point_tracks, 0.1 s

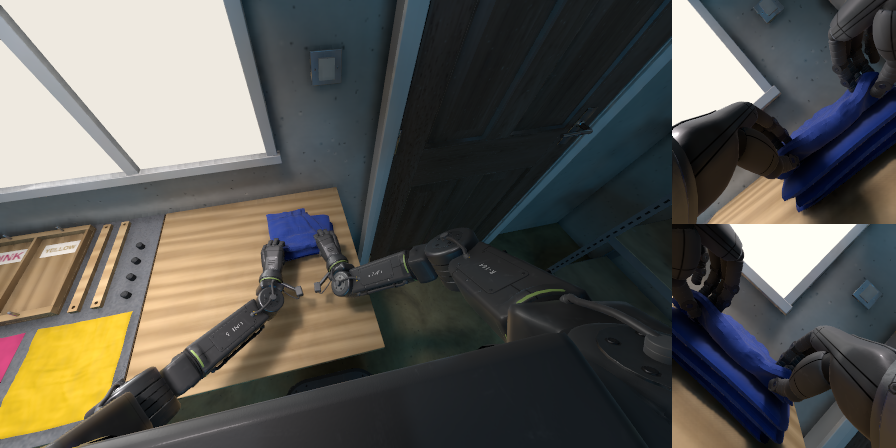R -56 58 796, -26 -11 96, -31 -93 -20, 12, tips 14 28 105, 17 52 105, 3 52 105, -10 51 102, -24 53 92. L -174 81 780, -3 -16 99, 6 98 17, 12, tips 13 -28 104, 18 -52 105, 3 -52 105, -10 -52 102, -23 -51 92. Base. Head -11 54. Camera 747, 0 -59 -81
0: (326.4, 248.3, 0.682)
1: (319.6, 245.0, 0.800)
2: (316.4, 236.1, 0.793)
3: (0.014, 0.028, 0.105)
4: (0.017, 0.052, 0.105)
5: (0.003, 0.052, 0.105)
6: (-0.010, 0.051, 0.102)
7: (-0.024, 0.053, 0.092)
10: (272.8, 260.0, 0.662)
11: (281.5, 253.0, 0.783)
12: (280.6, 243.5, 0.777)
13: (0.013, -0.028, 0.104)
14: (0.018, -0.052, 0.105)
15: (0.003, -0.052, 0.105)
16: (-0.010, -0.052, 0.102)
17: (-0.023, -0.051, 0.092)
base: (0.000, 0.000, 0.000)
head: (-0.199, 0.942)

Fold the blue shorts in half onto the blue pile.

0: (326.3, 247.7, 0.679)
1: (320.1, 246.1, 0.798)
2: (315.7, 233.9, 0.790)
3: (0.011, 0.021, 0.104)
4: (0.018, 0.055, 0.105)
5: (0.003, 0.055, 0.105)
6: (-0.011, 0.056, 0.102)
7: (-0.023, 0.057, 0.092)
10: (272.4, 259.5, 0.659)
11: (281.4, 254.2, 0.781)
12: (280.1, 241.2, 0.774)
13: (0.012, -0.021, 0.104)
14: (0.018, -0.055, 0.105)
15: (0.003, -0.056, 0.105)
16: (-0.010, -0.056, 0.102)
17: (-0.023, -0.057, 0.092)
